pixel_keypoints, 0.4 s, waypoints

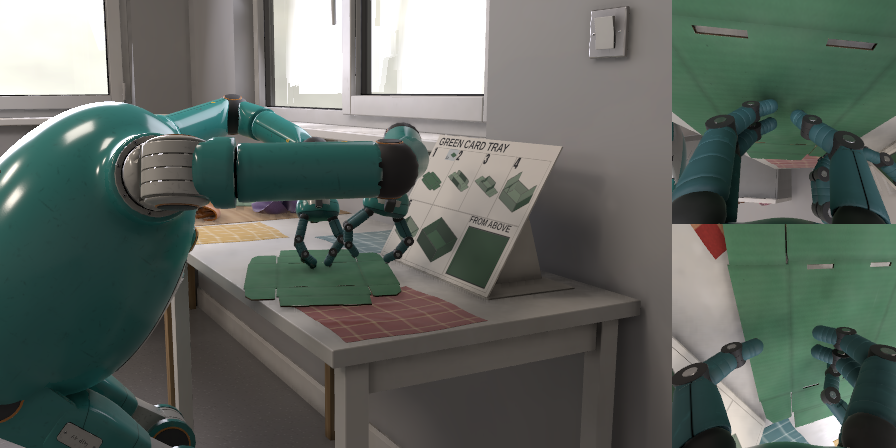R 72 65 1538, -24 96 14, -97 -22 -11, 50, tips 0 -30 135, 12 37 137, -12 37 137. L -32 73 1596, 5 95 -30, 99 -2 10, 14, tips 0 16 145, 12 -15 146, -12 -15 147. Base. Camera 365, -1 -99 -17

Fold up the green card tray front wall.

R551460501555554501516542500t500491503i500502502m500502502 L482477502493559502476560502t500500500i500502503m500500499 B500500500
